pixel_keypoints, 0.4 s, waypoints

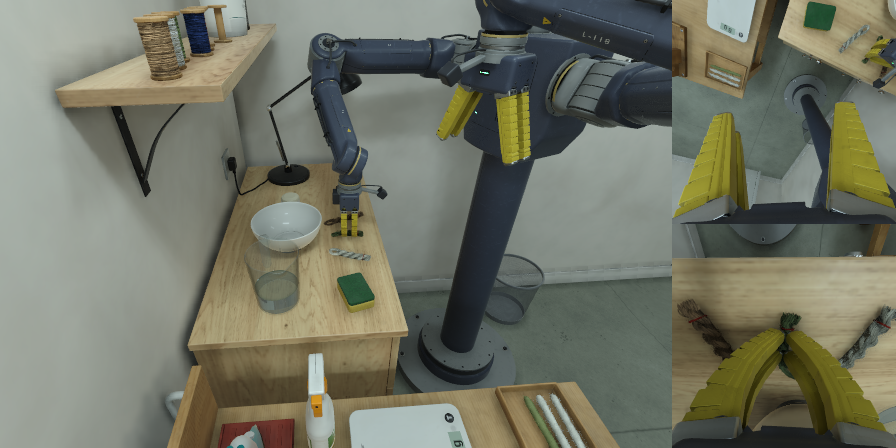R 41 27 1056, 2 83 56, -5 56 -83, 0. L 248 -130 604, 2 83 56, -54 -47 70, 110. Camera 625, -2 -83 -56

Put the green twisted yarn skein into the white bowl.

R512460497512509495512511502 L657278500611370503674408497
